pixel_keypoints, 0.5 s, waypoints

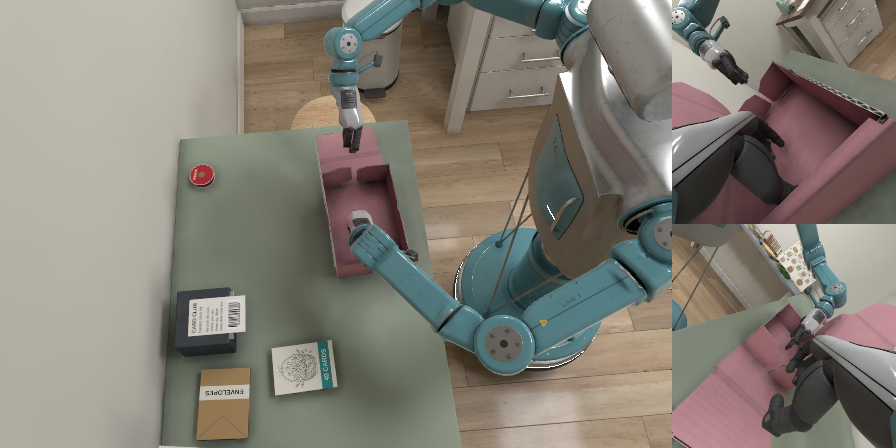R 30 -193 1291, -7 55 83, 14 83 -54, 24, tips 17 20 106, 17 74 107, 6 43 75. L 47 43 1238, -11 47 88, 16 88 -45, 47, tips 14 -4 124, 14 -89 125, 6 -44 73. Base. Camera 1143, -4 -45 -89

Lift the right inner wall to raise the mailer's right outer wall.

R514327564506356563509375573t500500500i500500500m500500499 L529497511523555509518511511t501501501i501499500m500500500 B500500500
